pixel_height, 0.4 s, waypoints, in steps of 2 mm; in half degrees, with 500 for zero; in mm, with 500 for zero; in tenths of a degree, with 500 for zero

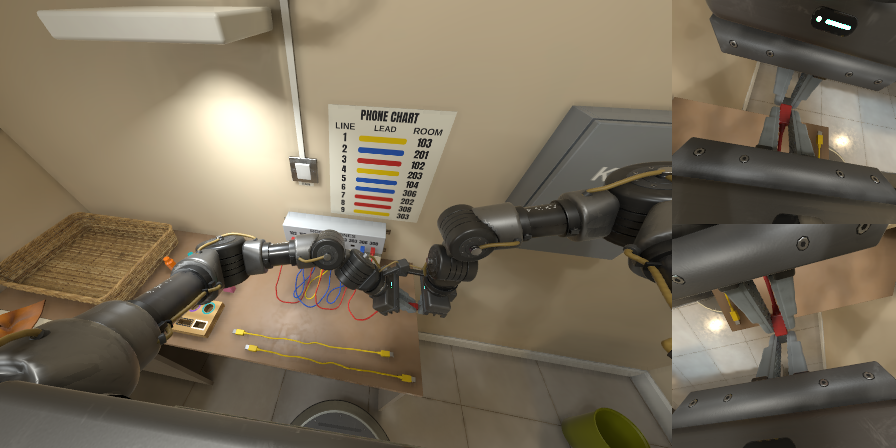R 233 585 261, 0 100 0, 17 -1 99, 10. L 201 586 267, 76 64 -13, -17 0 -99, 14. Base. Camera 1571, 0 72 70, 100 0 0

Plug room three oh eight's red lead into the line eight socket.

R422306493500500500516 L409303493500500500486 B500500500
